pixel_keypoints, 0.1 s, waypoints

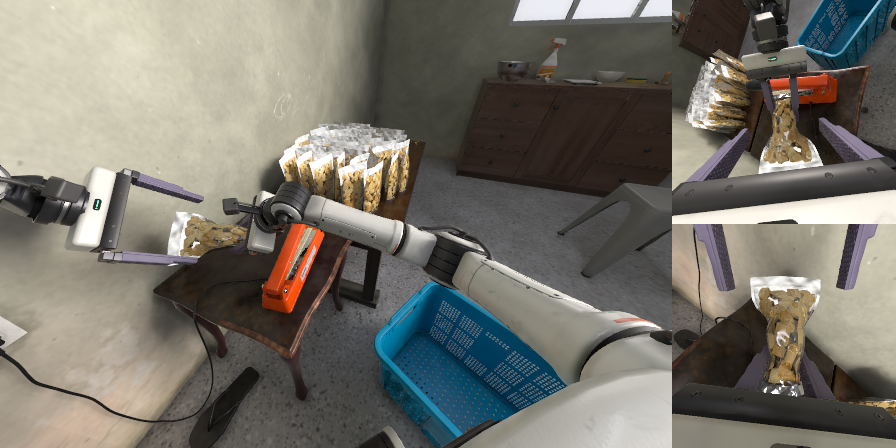R -251 40 581, -66 30 69, 2 -91 42, 49. L -308 9 480, 52 22 83, 9 95 -31, 128. Head -23 38. Camera 999, 0 -79 -61

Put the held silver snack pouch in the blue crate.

R425497483402534494410501490 L283483500353556500360458500
